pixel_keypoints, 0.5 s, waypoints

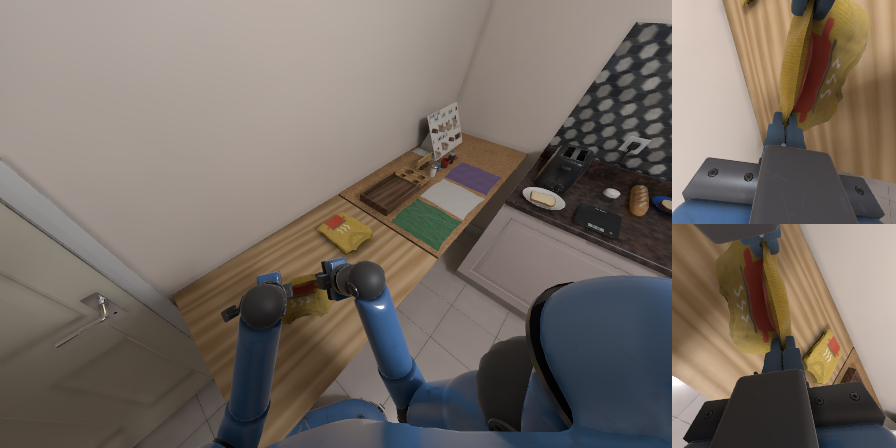R -41 152 635, -45 19 88, -20 -97 10, 6. L -163 175 613, -16 14 98, 20 97 -11, 6. Base. Camera 819, 0 -70 -72

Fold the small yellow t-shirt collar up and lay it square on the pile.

R506579505488586503485568504 L436603504442598504441587502 B526412545
